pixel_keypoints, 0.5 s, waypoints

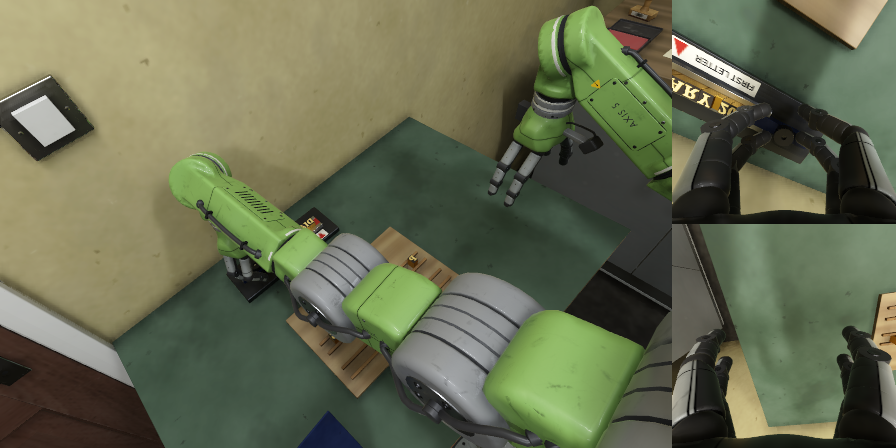R 361 -94 726, 16 60 79, -81 54 -25, 126, tips 18 -74 147, 18 74 147, -18 74 147, -18 -74 147. L -154 84 802, 23 61 76, -35 78 -52, 29, tips 19 23 147, 18 -22 147, -18 -23 147, -18 23 147. Base. Camera 703, -16 -60 -79

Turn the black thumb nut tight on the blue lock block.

R708347500717395500663454500 L399509498419572503429550494t500495500i500505500m500505500r500495500 B500500500
